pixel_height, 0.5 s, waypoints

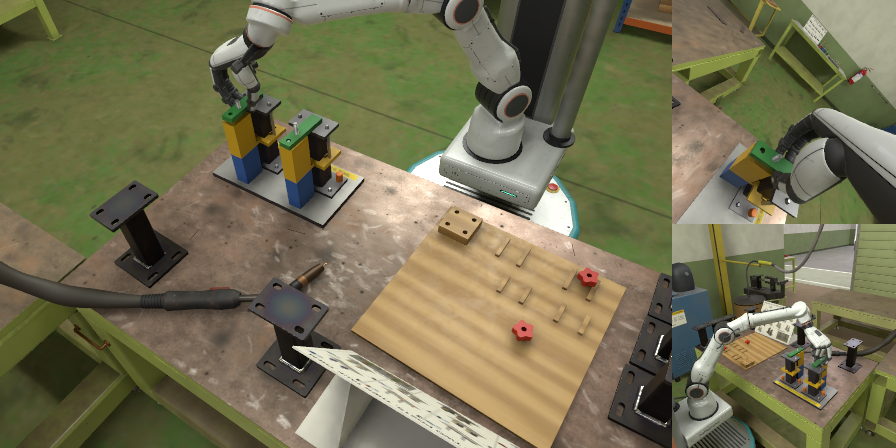R -257 754 1046, 5 100 8, -84 0 55, 23, tips 21 45 176, 34 90 177, 9 90 177, -14 60 80, -31 59 72. Base. Camera 981, -4 76 65, 100 5 0

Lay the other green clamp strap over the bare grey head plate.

R244101226500506500485t504537485i497480493m499482492r500500500l501500501 B500500500
